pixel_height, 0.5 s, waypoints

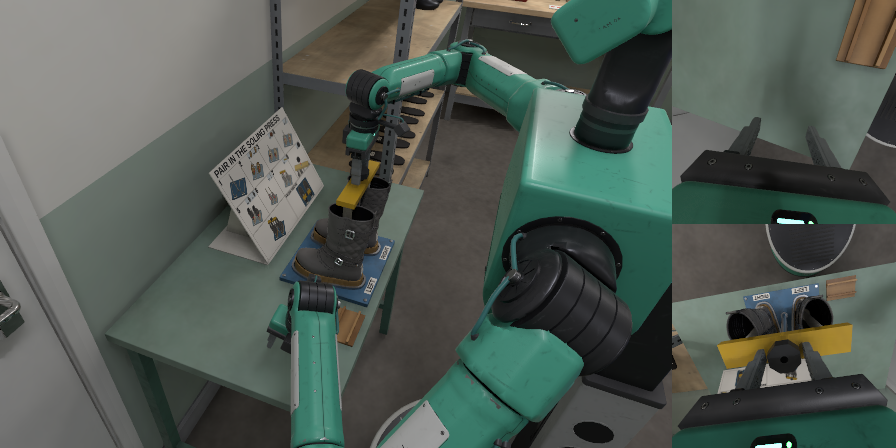R 84 601 943, 0 100 0, -34 0 -94, 54. L -66 830 597, -25 95 18, 91 30 -30, 67. Base. Camera 906, 3 63 78, 100 -4 0

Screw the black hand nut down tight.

R359172305500522500478 L287349076500500500500
